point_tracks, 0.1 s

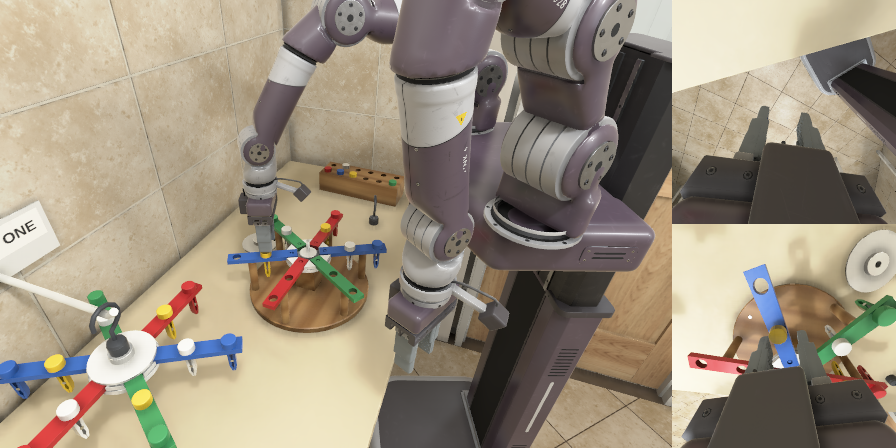R -153 37 872, -1 83 56, -1 -56 83, 34. L 115 187 578, 0 82 57, 72 -39 57, 38. Base. Camera 1465, 1 -83 -56
0: (260.6, 192.3, 0.804)
1: (264.0, 247.0, 0.850)
2: (267.4, 232.4, 0.894)
10: (424.0, 291.2, 0.510)
11: (425.0, 339.4, 0.595)
12: (401.2, 362.2, 0.562)
base: (0.000, 0.000, 0.000)

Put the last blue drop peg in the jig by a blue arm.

0: (271.5, 178.7, 0.841)
1: (274.4, 231.8, 0.886)
2: (277.6, 218.5, 0.931)
10: (424.4, 291.0, 0.510)
11: (425.3, 339.4, 0.595)
12: (401.5, 362.2, 0.562)
